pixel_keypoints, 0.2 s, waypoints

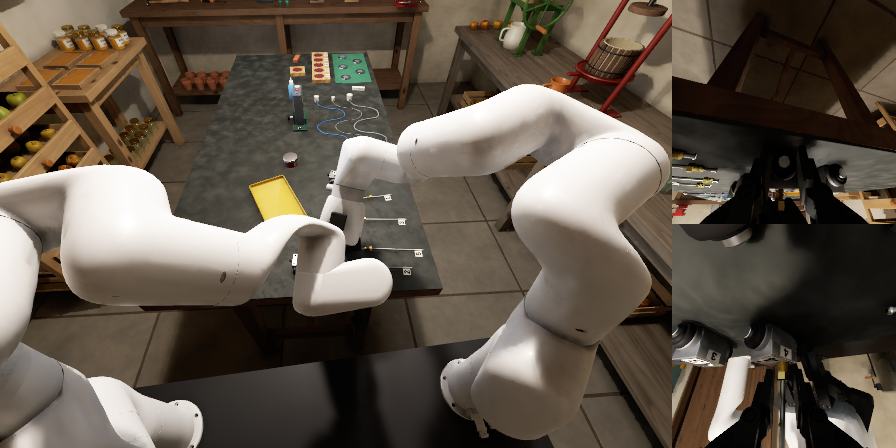R -8 84 696, -22 96 18, 95 25 -20, 20. L -1 141 701, -20 19 96, -92 30 -25, 26. Camera 661, 0 -63 -77

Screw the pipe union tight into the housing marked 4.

R488478500486552491503549509 L509585501495587505502583496
